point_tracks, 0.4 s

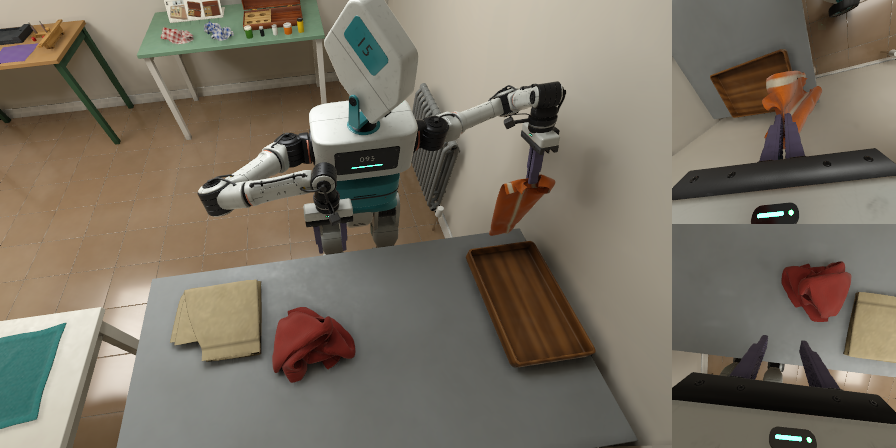R -11 69 986, 7 71 70, -99 13 -3, 60. L 612 -142 1018, 21 77 60, 3 -62 78, 5. Base. Camera 1143, -4 -57 -82
0: (328.0, 217.4, 0.902)
1: (344.4, 244.1, 0.988)
2: (318.3, 247.6, 0.985)
10: (537.1, 142.3, 0.946)
11: (529.2, 175.5, 1.028)
12: (532.7, 179.6, 1.009)
base: (0.000, 0.000, 0.000)

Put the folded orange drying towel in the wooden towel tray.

0: (328.0, 217.3, 0.902)
1: (344.4, 244.0, 0.988)
2: (318.3, 247.5, 0.985)
10: (533.0, 152.9, 0.975)
11: (525.0, 185.1, 1.055)
12: (527.7, 188.4, 1.039)
